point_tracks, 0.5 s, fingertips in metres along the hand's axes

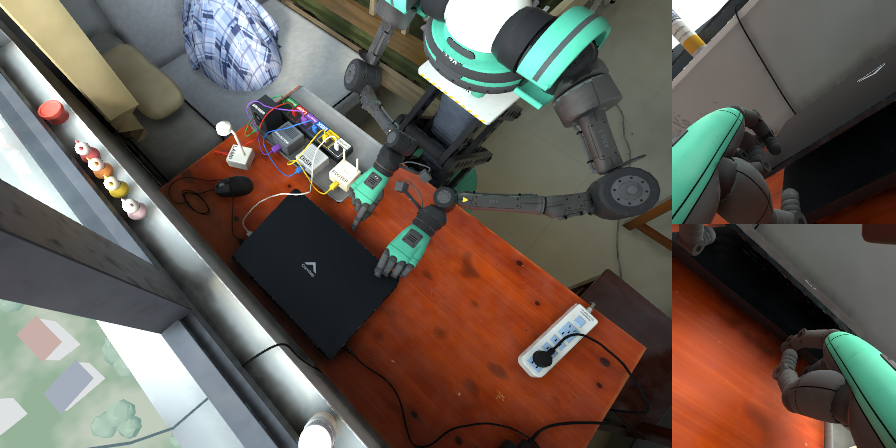R 79 -32 963, -14 54 83, -66 57 -48, 0, tips 33 77 95, 29 107 122, 5 40 64, -10 38 59, -22 37 55. L 119 113 838, -31 70 64, 59 -39 71, 23, tips 17 -20 107, 16 -73 108, 6 -44 74, -10 -40 66, -22 -39 60. Base. Camera 878, -3 -41 -91
0: (372.6, 185.1, 0.863)
1: (365.0, 209.9, 0.967)
2: (360.6, 213.8, 0.958)
3 thumb: (0.033, 0.077, 0.095)
4 index: (0.029, 0.107, 0.122)
5 middle: (0.005, 0.040, 0.064)
6 ring: (-0.010, 0.038, 0.059)
7 little: (-0.022, 0.037, 0.055)
10: (404.4, 235.9, 0.761)
11: (387.2, 264.5, 0.853)
12: (378.7, 272.9, 0.822)
13 thumb: (0.017, -0.020, 0.107)
14 index: (0.016, -0.073, 0.108)
15 middle: (0.006, -0.044, 0.074)
16 ring: (-0.010, -0.040, 0.066)
17 little: (-0.022, -0.039, 0.060)
base: (0.000, 0.000, 0.000)

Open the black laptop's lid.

0: (371.5, 187.0, 0.854)
1: (363.2, 212.6, 0.956)
2: (358.7, 216.4, 0.946)
3 thumb: (0.032, 0.078, 0.094)
4 index: (0.029, 0.109, 0.121)
7 little: (-0.021, 0.037, 0.054)
10: (402.1, 239.8, 0.756)
11: (384.7, 268.0, 0.849)
12: (375.8, 276.3, 0.818)
13 thumb: (0.016, -0.020, 0.107)
16 ring: (-0.010, -0.040, 0.065)
17 little: (-0.021, -0.039, 0.059)
